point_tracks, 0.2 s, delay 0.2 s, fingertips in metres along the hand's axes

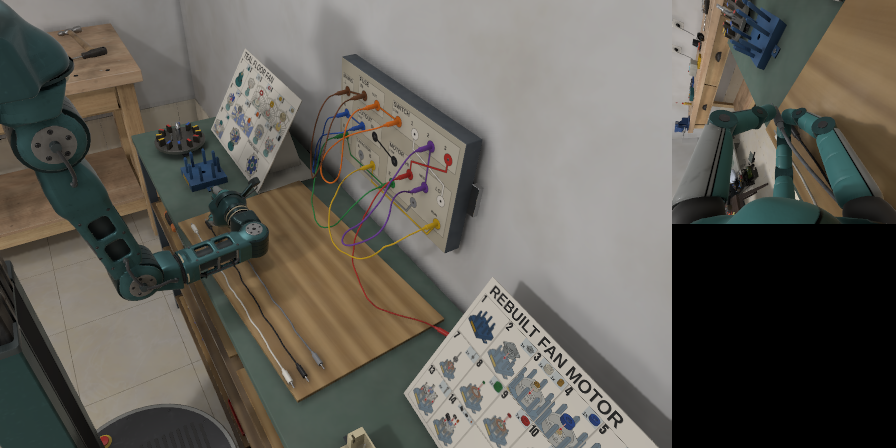R -309 -38 1384, -45 -3 89, 28 94 18, 5, tips 0 -19 151, 5 3 153, -7 4 154. Base. Camera 1766, 2 -77 -63
0: (229.7, 208.8, 1.277)
1: (215.6, 203.9, 1.382)
2: (218.7, 213.0, 1.386)
3 thumb: (0.000, -0.019, 0.151)
4 index: (0.005, 0.003, 0.153)
5 middle: (-0.007, 0.004, 0.154)
base: (0.000, 0.000, 0.000)

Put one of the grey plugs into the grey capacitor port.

0: (227.3, 196.8, 1.251)
1: (223.0, 195.8, 1.366)
2: (226.4, 203.9, 1.368)
3 thumb: (0.000, -0.015, 0.149)
4 index: (-0.006, -0.003, 0.146)
5 middle: (0.006, -0.004, 0.146)
